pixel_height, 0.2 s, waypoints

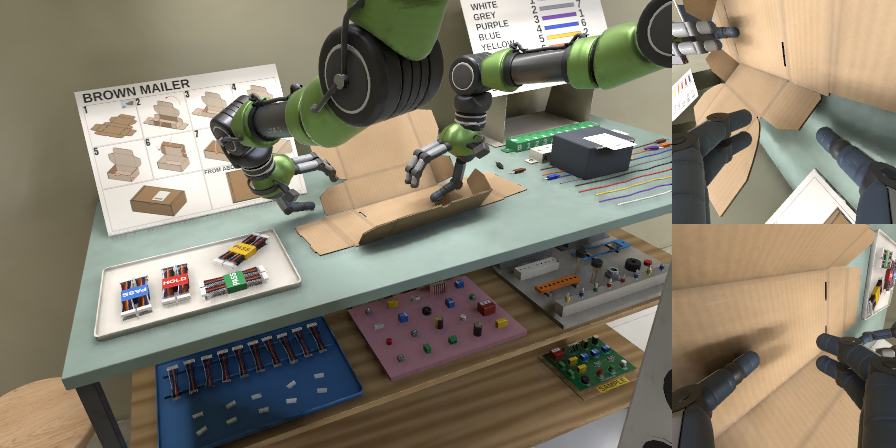R 150 406 894, -64 72 -26, -67 -69 -28, 53, tips 0 -32 144, 12 38 146, -12 38 146. L -66 387 885, 67 53 53, -59 80 -5, 60, tips 0 40 145, 12 -38 146, -12 -38 146. Base. Camera 443, -4 47 88, 100 8 0

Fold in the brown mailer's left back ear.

R424190032499500501517t500483502i500500500m500501500 L317189055500500500501i500500500m500500500 B500500500
